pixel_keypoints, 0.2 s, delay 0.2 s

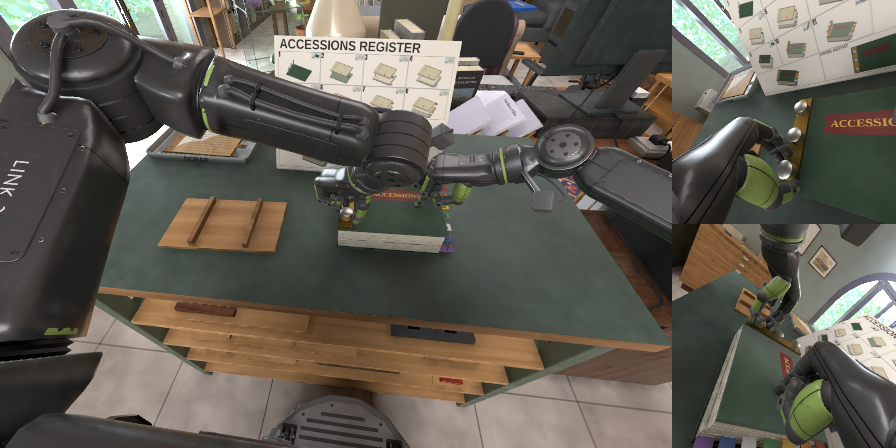R 170 -40 530, -34 53 78, -88 -46 -7, 0, tips 21 44 80, 17 51 126, 6 44 75, -10 40 66, -20 34 61. L 24 -25 499, 1 65 76, 54 63 -55, 28, tips 15 -25 125, 23 -68 125, 7 -68 125, -10 -40 66, -22 -39 59. Base. Head 7 49. Camera 441, 0 -66 -75

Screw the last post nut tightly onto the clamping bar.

R625411517588478513580471514t500500500i500496499m500499499r500500500l500500500 L516398500523485513502474485t500500500i500500500m500501500r500500500l500500500 B500500500
